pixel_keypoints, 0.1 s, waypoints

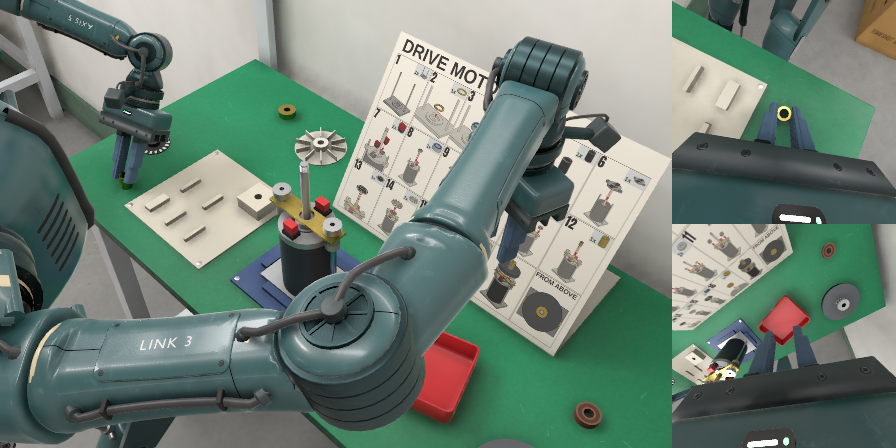R 178 18 729, -1 69 72, 45 65 -62, 26. L -359 -85 1128, -28 93 24, -87 -35 34, 18. Base. Camera 1587, 0 -69 -73

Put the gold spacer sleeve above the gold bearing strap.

R682398500 L303313490284413488293419494 B500500500
